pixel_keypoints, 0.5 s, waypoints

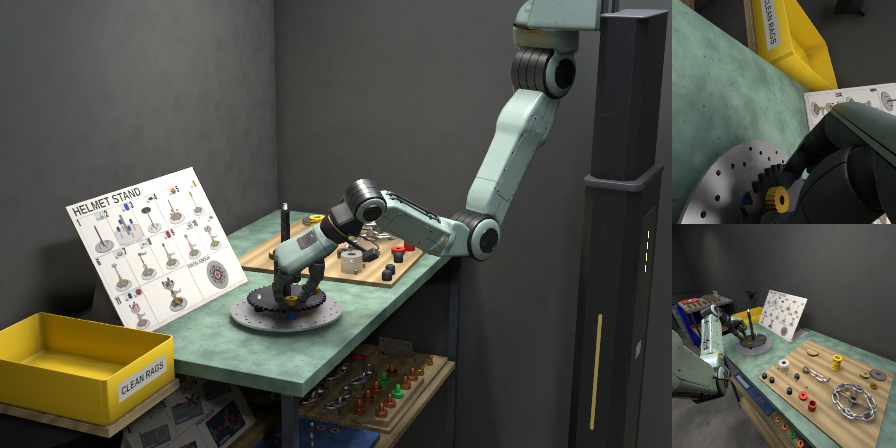R -91 152 2028, -18 76 62, -93 8 -37, 13, tips 20 34 148, 21 78 149, 8 54 76, -14 51 67. Camera 763, 0 -96 -27

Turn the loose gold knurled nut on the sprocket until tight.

R478537513459605503453610498t500500500i500499500m500500500r500500500
